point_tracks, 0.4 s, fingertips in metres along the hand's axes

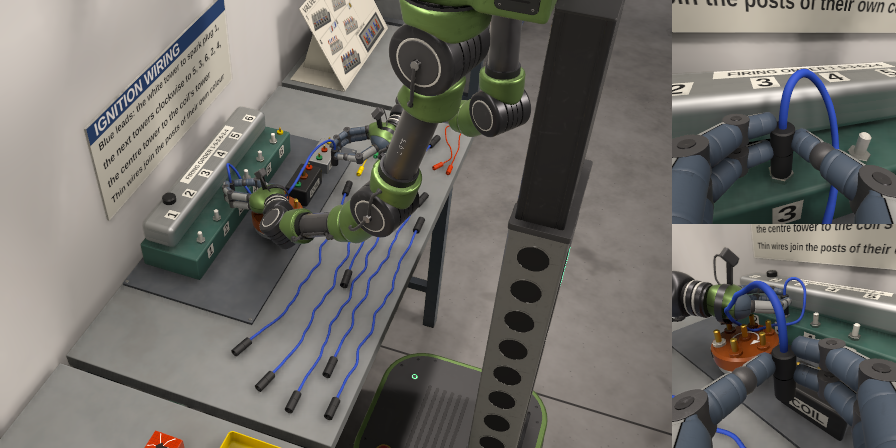R 6 -176 2048, -94 32 -8, -30 -70 65, 11, tips 0 -14 145, 12 14 146, -12 13 146. L -245 -91 2018, -77 -29 57, 63 -49 60, 10, tips 0 13 145, 12 -14 146, -12 -14 145. Base. Camera 1420, 0 -73 -68
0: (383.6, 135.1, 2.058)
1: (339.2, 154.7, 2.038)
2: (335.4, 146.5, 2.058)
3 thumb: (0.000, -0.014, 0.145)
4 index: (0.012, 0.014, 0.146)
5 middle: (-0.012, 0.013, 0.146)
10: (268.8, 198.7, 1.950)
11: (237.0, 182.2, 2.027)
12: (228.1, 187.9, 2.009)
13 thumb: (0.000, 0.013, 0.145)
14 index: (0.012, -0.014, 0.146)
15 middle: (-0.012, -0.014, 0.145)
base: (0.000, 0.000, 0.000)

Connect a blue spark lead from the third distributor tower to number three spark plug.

0: (383.7, 135.1, 2.057)
1: (338.6, 153.2, 2.041)
2: (336.1, 147.9, 2.054)
3 thumb: (0.000, 0.004, 0.137)
4 index: (0.012, -0.004, 0.138)
5 middle: (-0.012, -0.004, 0.139)
10: (269.5, 200.9, 1.954)
11: (236.3, 185.8, 2.029)
12: (230.4, 189.6, 2.017)
13 thumb: (0.000, -0.015, 0.128)
14 index: (0.012, 0.008, 0.136)
15 middle: (-0.012, 0.007, 0.136)
